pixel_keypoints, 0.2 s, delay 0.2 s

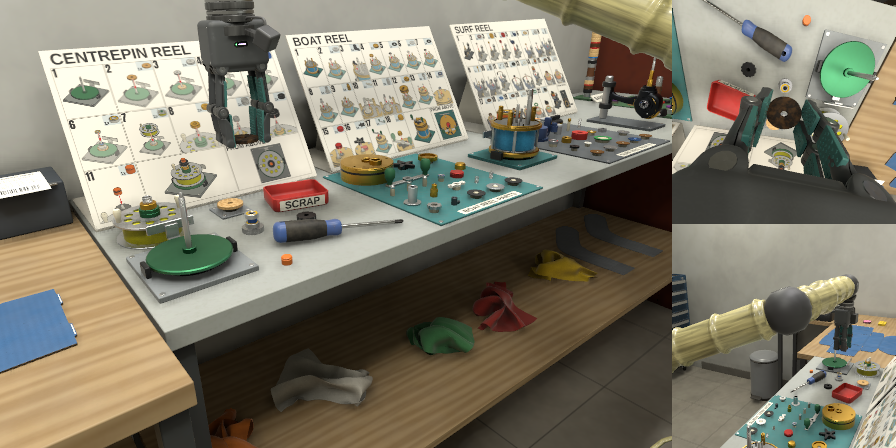R -135 -136 728, 3 92 39, -86 22 -46, 40. Base. Camera 313, -3 -92 -39

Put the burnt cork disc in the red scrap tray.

R435233611456348598427354611 B500500500
